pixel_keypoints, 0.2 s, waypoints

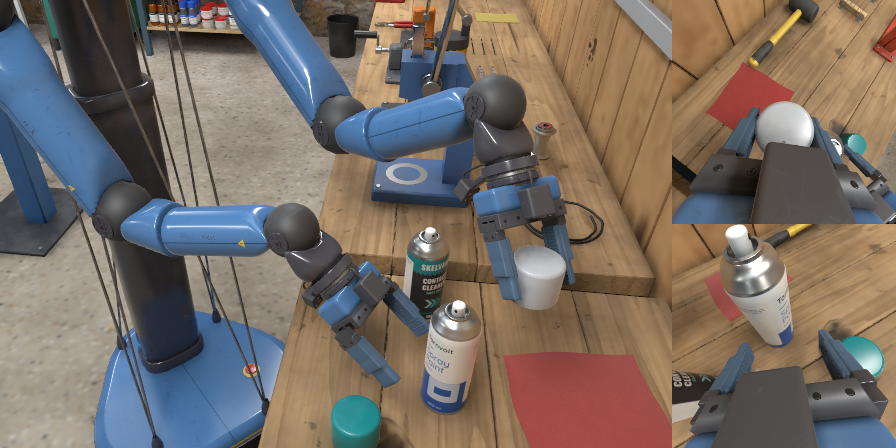R 93 172 784, 68 73 3, -50 50 -71, 94. L 246 71 704, 23 97 -3, -93 21 -30, 68. Camera 1555, 0 -81 -59

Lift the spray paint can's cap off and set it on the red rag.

R503597465572659486538744481 L688484540684632544734609538
